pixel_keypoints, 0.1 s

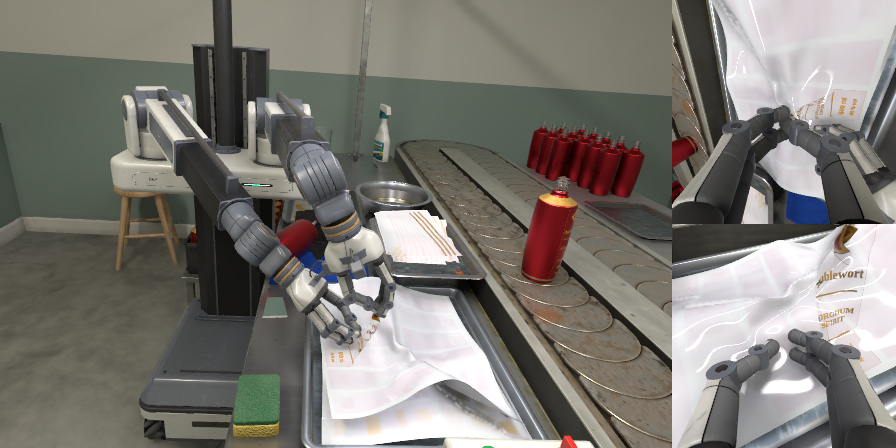R 30 203 831, 74 68 1, -30 34 -89, 9, tips 0 -14 146, 12 13 147, -12 13 147. L 72 138 736, 39 84 37, -92 37 13, 0, tips 0 3 145, 12 -2 147, -12 4 144. Camera 529, 7 -92 -38

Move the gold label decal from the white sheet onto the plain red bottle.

R469595502517651505513667499t500500500i500500500m500503501 L510512486528606487539601488t500471480i500525485m500518488
